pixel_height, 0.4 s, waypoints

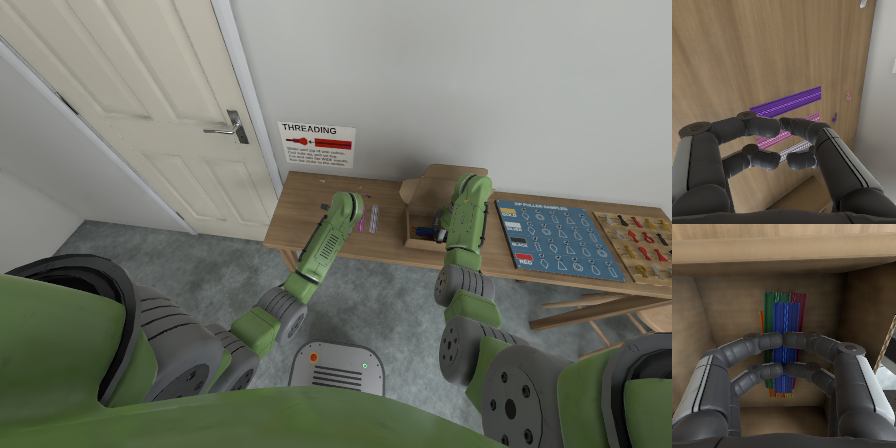R 389 731 435, 0 100 0, -15 0 -99, 0, tips 18 -8 131, 18 5 131, -18 9 130, -18 -9 130. L 47 695 489, 7 87 49, 29 -49 82, 0, tips 0 0 147, 18 -11 108, -18 -11 109, -18 12 109. Base. Camera 749, 0 84 55, 100 0 0

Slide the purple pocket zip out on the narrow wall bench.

R438233018500500500512t500493500i500509499m500506500r500495500 L348216054t500499500i500500500m500500500r500500500 B500500500
